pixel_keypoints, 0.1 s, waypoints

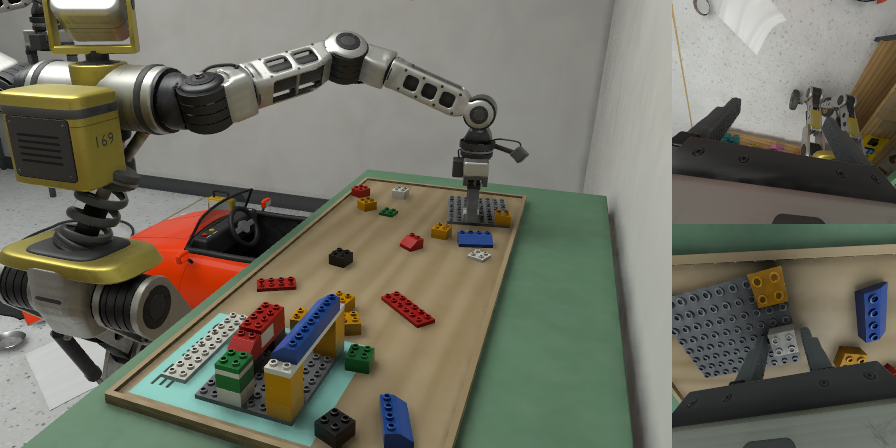R 281 -25 1196, 0 93 37, -20 36 -91, 44. L -699 -358 1435, 0 93 37, 94 13 -32, 110. Base. Camera 1272, 0 -93 -37

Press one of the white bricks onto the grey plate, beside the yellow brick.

R638398500633473501633490501 L213210500 B500500500
